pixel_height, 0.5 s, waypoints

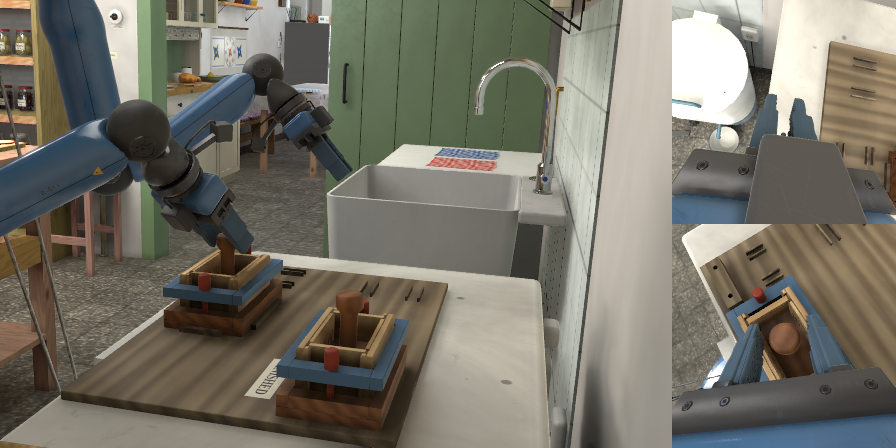R -142 278 1066, 41 72 56, 81 -1 -59, 48. L 19 229 1390, 66 73 -17, -23 -1 -97, 17. Base. Camera 397, 1 23 97, 100 -4 0

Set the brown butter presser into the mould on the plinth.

R224211159500500500512 L341170168 B500500500
